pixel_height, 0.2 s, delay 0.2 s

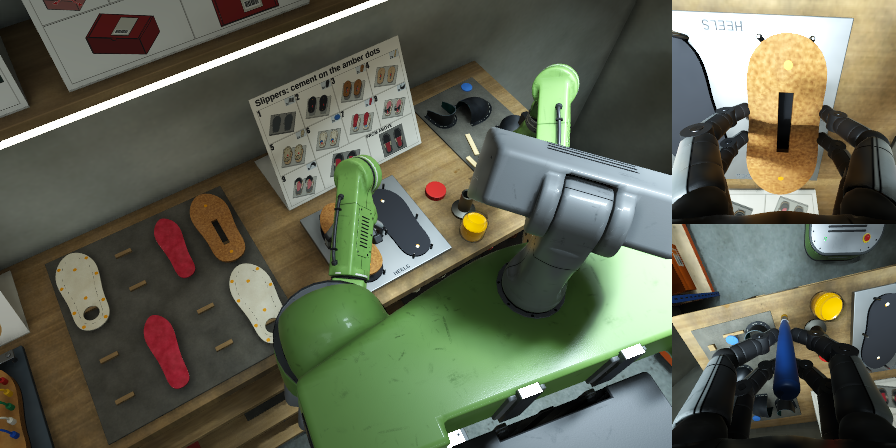R 413 1009 802, 0 100 0, -94 0 -34, 9, tips 18 -11 146, 18 14 146, -18 6 145, -18 -4 145. L 39 1140 689, 0 100 0, -86 0 -52, 74, tips 18 46 147, 18 -44 147, -18 -49 147, -18 48 146. Base. Camera 1192, 0 84 54, 100 0 0

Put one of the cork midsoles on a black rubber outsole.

R519169183500500500491t500516492i500476489m500478488r500522487 L354245044500497499485t500483498i500526496m500526498r500472497 B500500500
